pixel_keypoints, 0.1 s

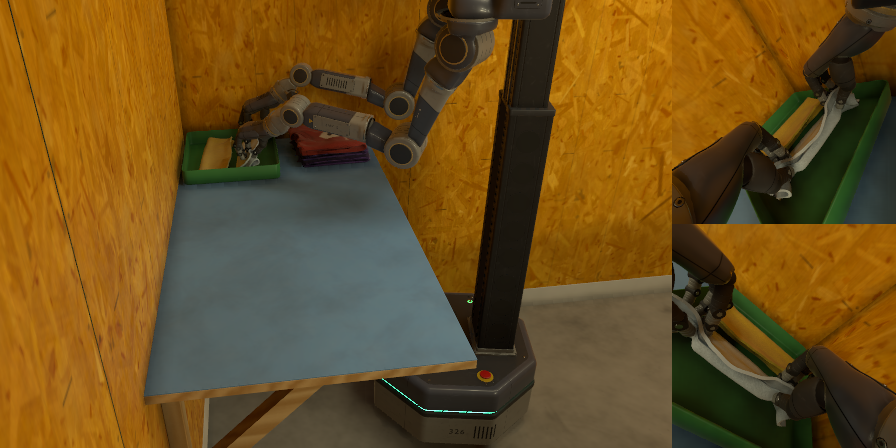R -259 -277 1898, -24 83 50, -96 -13 -24, 4, tips 16 36 125, 24 54 127, 4 55 125, -12 45 121, -28 49 110. L -242 -200 1769, -22 72 65, 88 44 -19, 3, tips 16 -39 124, 21 -56 127, 4 -58 125, -12 -55 120, -28 -50 109. Base. Camera 1564, -1 -87 -50

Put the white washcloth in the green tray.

R423314502419368502414367503t504534484i495478490m501491495r500499499l500501500 L421345502418399503414396502t503469484i499523490m501508496r500501501l500500500 B500500500
